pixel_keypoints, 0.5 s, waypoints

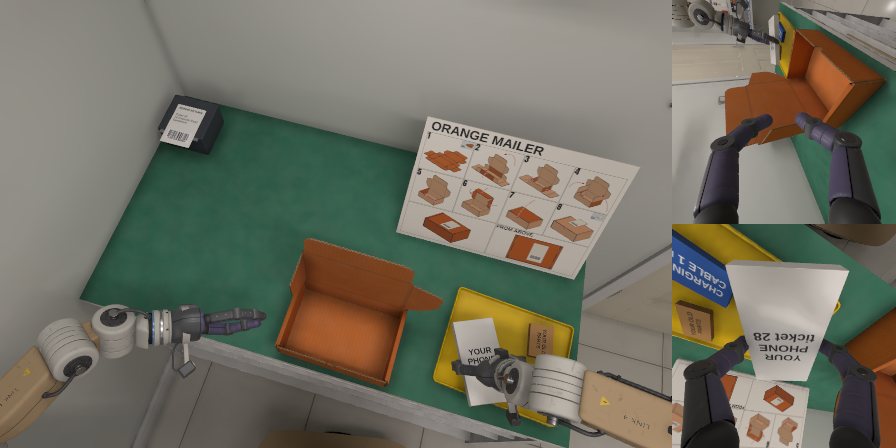R 289 272 981, -4 10 99, -99 11 -5, 76, tips 0 -47 146, 0 45 147. L -148 176 906, 92 0 38, -34 45 83, 26, tips 0 21 146, 0 -21 147. Base. Camera 1896, 0 -41 -91

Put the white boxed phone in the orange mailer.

R643727478629695486599736469t500523497i500468494 L351650500416647503421635498t500500499i500500500 B500500500
